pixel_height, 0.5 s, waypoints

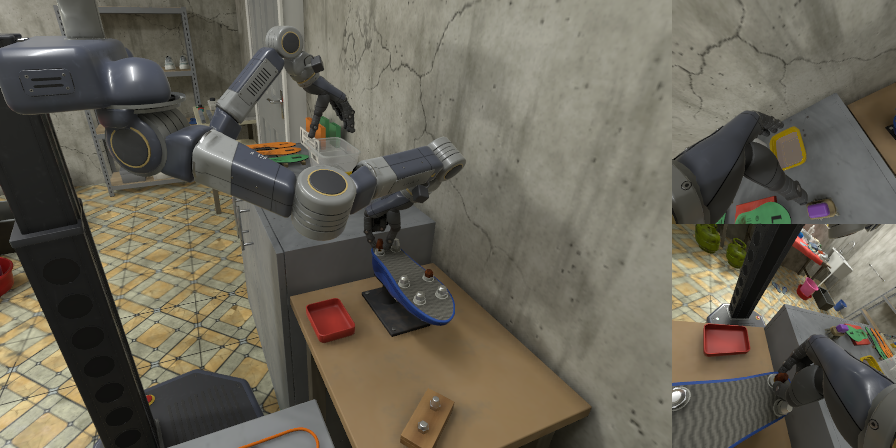R 100 447 756, 0 100 0, -95 0 32, 3, tips 15 33 124, 16 59 125, 6 44 65, -10 41 57, -21 40 52. L -10 245 982, 0 100 0, -86 0 -52, 96, tips 15 12 123, 21 -106 124, 4 -106 125, -13 -107 122, -28 -104 102. Base. Camera 608, 0 47 89, 100 0 0

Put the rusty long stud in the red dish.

R379242162500500500497t503517494i503484494m500501498r500502499l500501498 L331130363 B500500500
